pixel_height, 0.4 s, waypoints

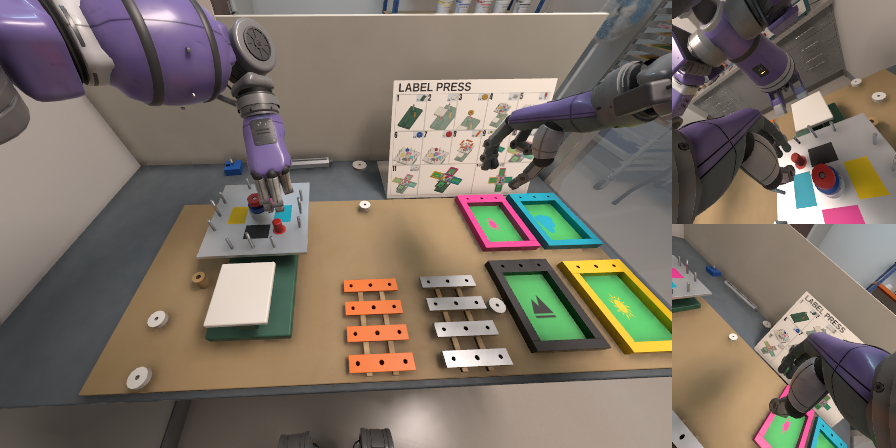R 285 233 315, 0 100 -1, -30 1 96, 39, tips 15 20 124, 24 74 125, 6 73 125, -10 40 66. L -119 289 309, -1 100 1, -31 -1 95, 21, tips 16 -32 123, 23 -68 125, 6 -67 124, -10 -40 65. Base. Head -2 50. Camera 461, 0 76 65, 100 0 0

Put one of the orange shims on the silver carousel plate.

R503170228500501500500t500500500i500499500m500500500r500500500 L292208161500433499511t499509502i500497500m500497500r500500502 B500500500 E495499
